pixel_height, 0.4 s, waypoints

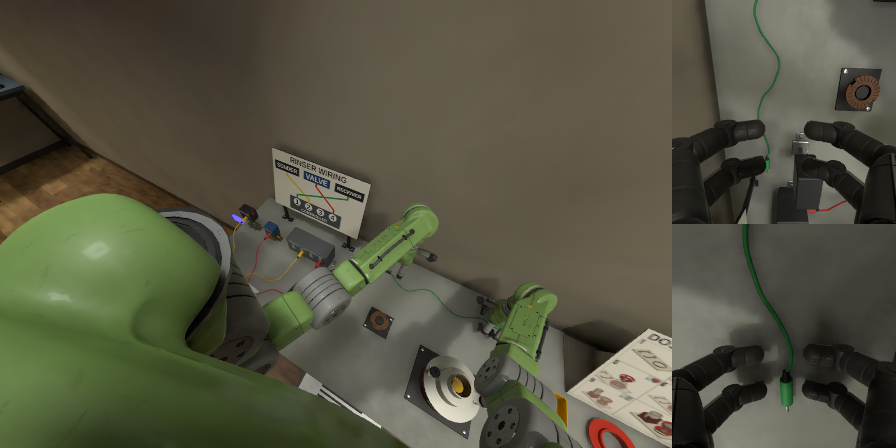R 546 874 203, 0 100 0, 49 1 87, 31, tips 19 -24 130, 18 24 131, -18 24 131, -18 -24 131. L 210 704 349, 0 100 0, -49 0 -87, 31, tips 19 24 131, 18 -24 131, -18 -24 131, -18 24 131. Base. Camera 880, 0 80 60, 100 0 0

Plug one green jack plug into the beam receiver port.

R483322000501500499499t500500500i500500500m500499500r500500500 L396264175500500500501t500500500i500500500m500500500r500500500 B500500500
